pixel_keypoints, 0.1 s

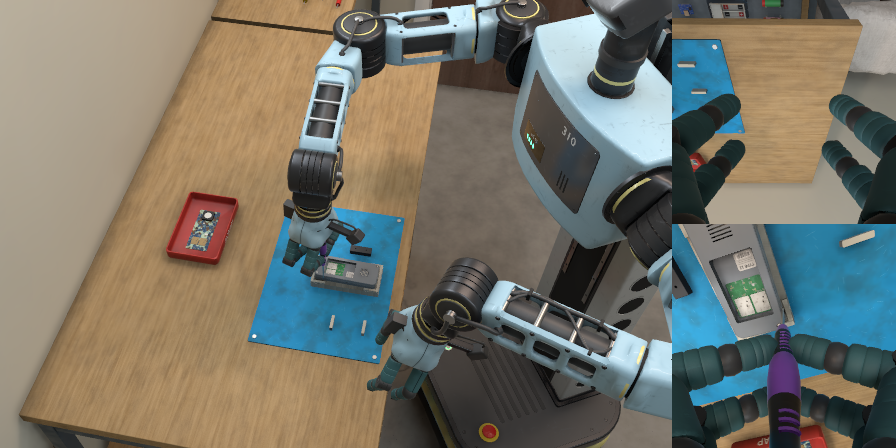R -39 59 1301, -2 62 78, -48 68 -55, 3, tips 18 -10 107, 19 9 107, -19 5 109, -19 -5 109. L 77 200 1060, -34 53 78, -19 77 -61, 58, tips 19 37 131, 19 -36 131, -19 -37 131, -19 36 131. Base. Camera 1135, 0 -62 -79

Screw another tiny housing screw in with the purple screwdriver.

R482484490485544490479555492t499510492i508485486m500483483r500517483 L589655500548747499556671501t500500500i500500500m500500500r500500500
